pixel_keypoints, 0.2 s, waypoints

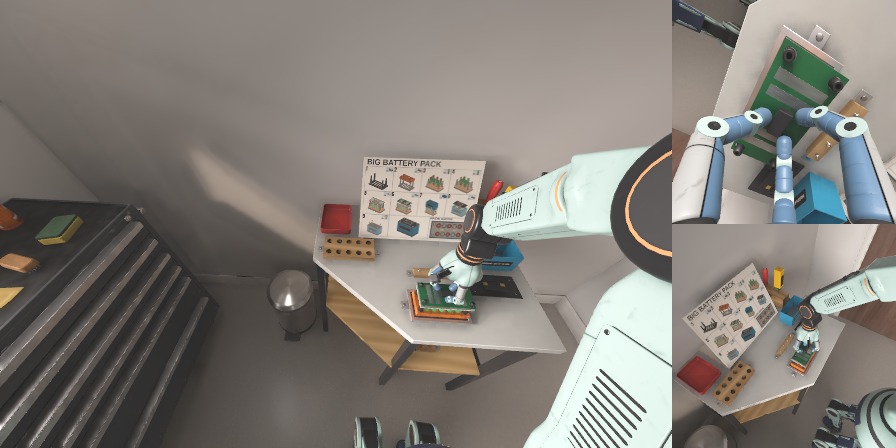R 308 185 630, -1 74 68, 8 -68 73, 29, tips 0 -23 147, 19 11 146, -19 11 146. Base. Camera 682, 0 -69 -72

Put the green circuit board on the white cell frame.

R629553480614608477608580488t500500500i501500500m498501501
